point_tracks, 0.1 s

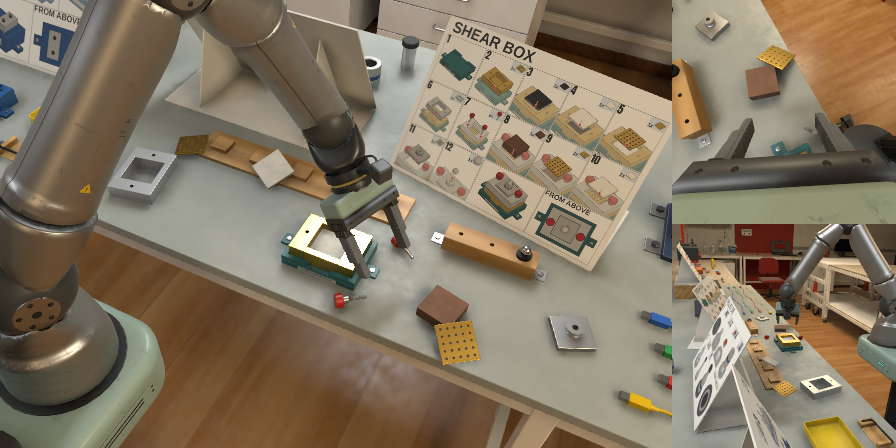R 72 48 947, 39 87 30, -72 49 -49, 80. Base. Camera 802, 5 -69 -73
0: (352.6, 184.7, 0.911)
1: (403.5, 237.8, 0.972)
2: (359.3, 271.0, 0.923)
base: (0.000, 0.000, 0.000)

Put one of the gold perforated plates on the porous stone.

0: (389.5, 201.5, 0.891)
1: (435.3, 262.5, 0.944)
2: (382.9, 289.4, 0.904)
